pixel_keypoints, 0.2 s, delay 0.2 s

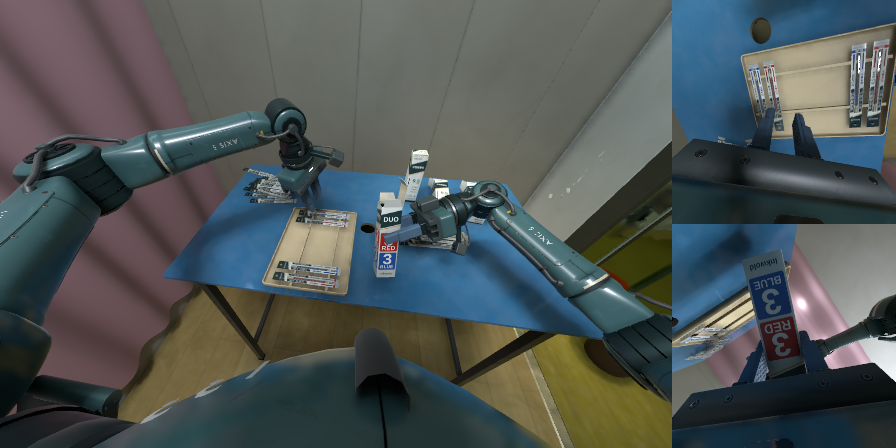R 110 20 482, -94 33 12, 2 38 -92, 42. L -55 -58 562, 17 61 78, -49 73 -47, 26. Base. Camera 473, 0 -72 -70

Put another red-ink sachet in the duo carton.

R605484500547505494553521507 L440415655460478595466461607 B500500500
